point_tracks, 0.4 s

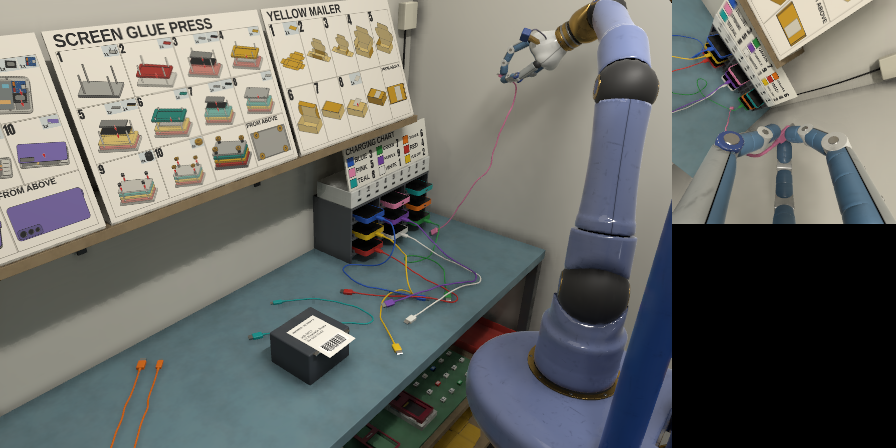R 412 -359 1334, -60 32 74, 34 -74 59, 8, tips 0 -13 146, 8 5 144, -12 7 146. Base. Camera 759, 0 -89 -45
0: (550.2, 46.3, 1.245)
1: (505.3, 77.2, 1.326)
2: (507.1, 70.4, 1.342)
3: (0.000, -0.013, 0.146)
4: (0.008, 0.005, 0.144)
5: (-0.012, 0.007, 0.146)
base: (0.000, 0.000, 0.000)

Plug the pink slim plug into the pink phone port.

0: (568.8, 49.4, 1.223)
1: (523.5, 82.0, 1.305)
2: (524.5, 77.2, 1.317)
3: (0.000, -0.005, 0.142)
4: (0.006, 0.003, 0.142)
5: (-0.004, -0.002, 0.141)
